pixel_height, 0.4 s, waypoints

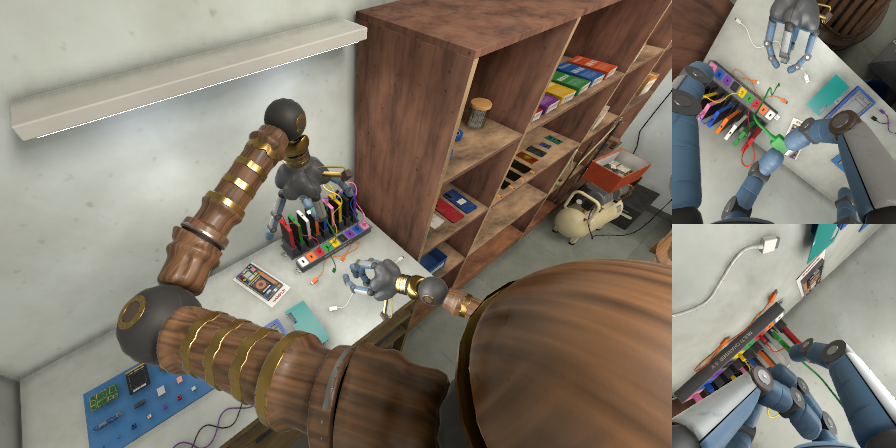R 26 892 591, -80 36 47, -29 -93 22, 0, tips 0 33 117, 22 0 179, 1 -8 151, -22 0 179. L -79 598 589, 11 99 7, 52 0 -86, 10, tips 0 15 161, 116 0 177, 0 -15 161, -129 0 171. Base. Camera 1020, -2 74 67, 100 3 0

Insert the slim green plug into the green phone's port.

R342270114501501499500t500502505i500500500m499487488r501500500 L312211422500500500490t500488490i500500500m500520484r500500500 B500500500
